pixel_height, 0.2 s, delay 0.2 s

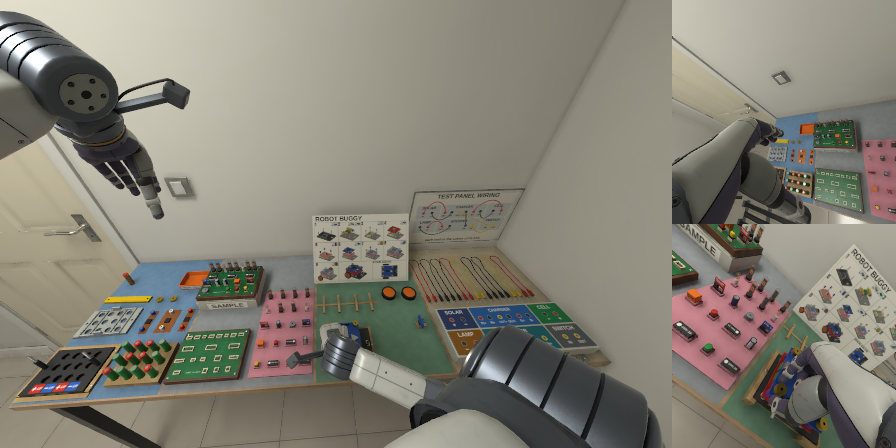R -21 696 332, 1 100 0, -16 0 99, 10, tips 17 29 124, 16 64 126, 7 44 69, -9 40 62, -21 40 55. L -335 198 365, 0 100 0, 61 0 -80, 96, tips 15 12 123, 21 -106 124, 4 -106 125, -13 -107 122, -28 -104 102. Base. Camera 788, 0 57 82, 100 0 0

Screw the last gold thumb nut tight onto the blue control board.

R327351092499402501491t498505500i500493499m499500505r499500505l500499504 L153198589500500500500 B500500500
